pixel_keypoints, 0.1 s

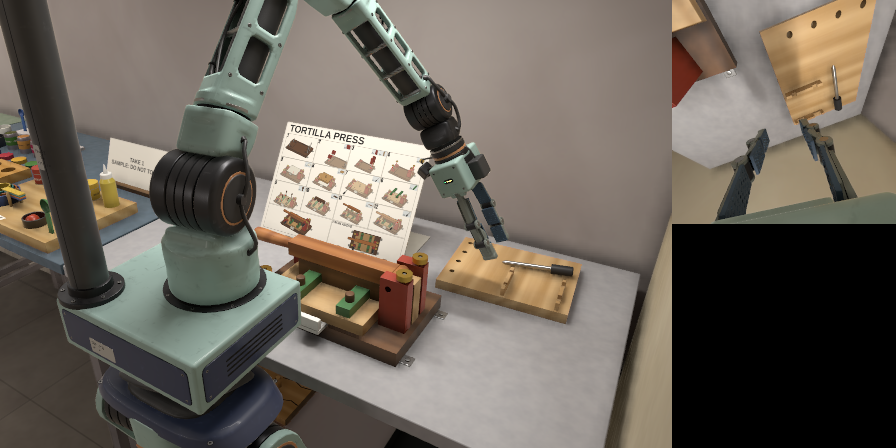R 298 30 1023, 48 85 23, 53 -48 69, 55. Base. Camera 1500, 0 -89 -45

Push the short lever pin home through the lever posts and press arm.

R628441500648538500661508500 B500472499
